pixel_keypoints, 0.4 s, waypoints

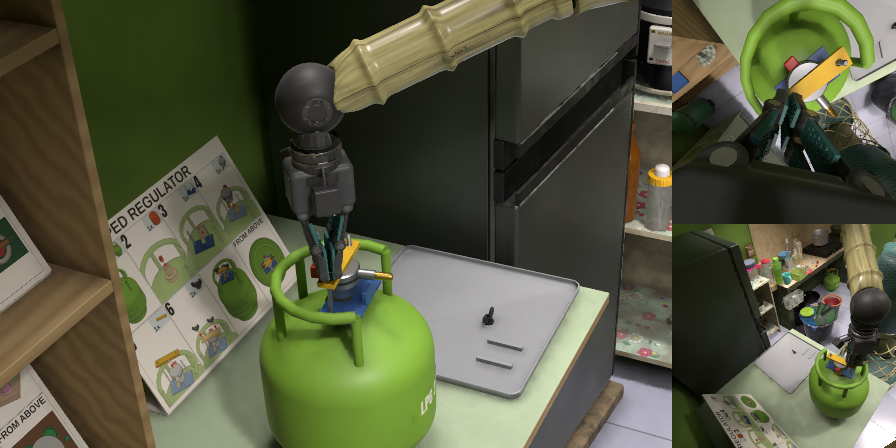R -12 46 1465, 7 85 52, 97 -18 16, 4. Camera 1167, -7 -85 -53

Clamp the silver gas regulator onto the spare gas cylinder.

R482432501467557499512544503
